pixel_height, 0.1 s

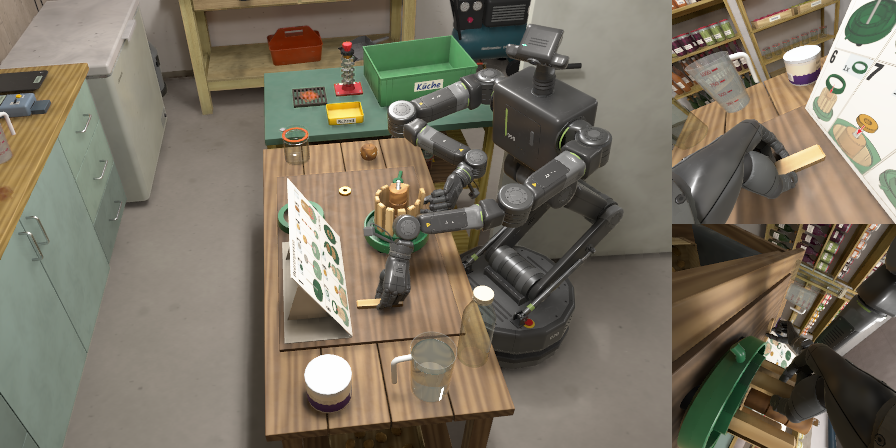R 218 1165 1400, -96 28 -8, 8 0 -100, 10, tips 16 28 125, 15 63 125, 6 45 65, -10 42 58, -21 41 53. L 73 1259 1111, -36 93 -2, -6 0 100, 12, tips 15 -27 125, 15 -64 126, 7 -43 74, -10 -40 66, -21 -39 60. Base. Camera 1286, -2 66 75, 100 4 0

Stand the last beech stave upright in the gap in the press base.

R420209111501500496490t500507498i501493498m500500500r500500500l500500500 L378301025500500500488t500497499i500502499m500500500r500499499l500499499 B500500500
